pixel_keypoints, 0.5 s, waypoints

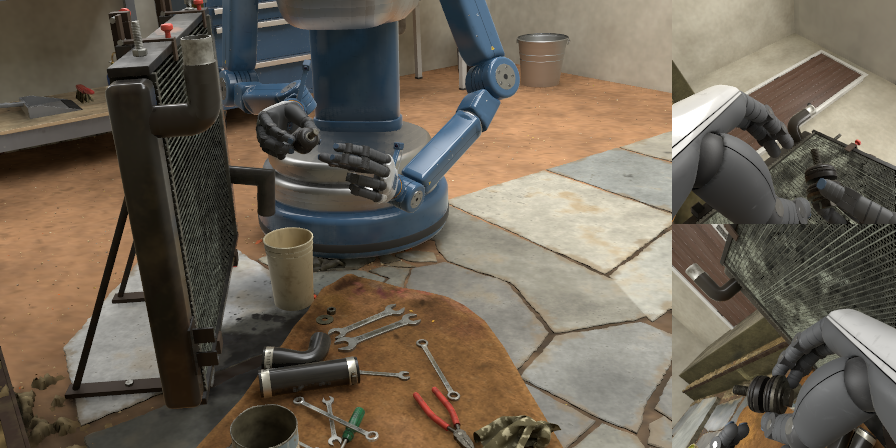R -78 -187 1567, 52 52 -68, -85 20 -49, 44, tips 22 34 177, 34 99 177, 9 98 177, -14 61 79, -31 59 72. L -5 -152 1562, -92 -22 -34, -35 1 94, 68, tips 21 -22 176, 34 -111 178, 9 -111 178, -14 -57 94, -30 -56 85. Camera 942, -6 -91 -40

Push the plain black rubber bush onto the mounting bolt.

R438338498470373496450379502t506540488i497477493m500482494r500500499l501500501 L525440517477404506495395515t500500500i500500500m500500500r500500500l499500499
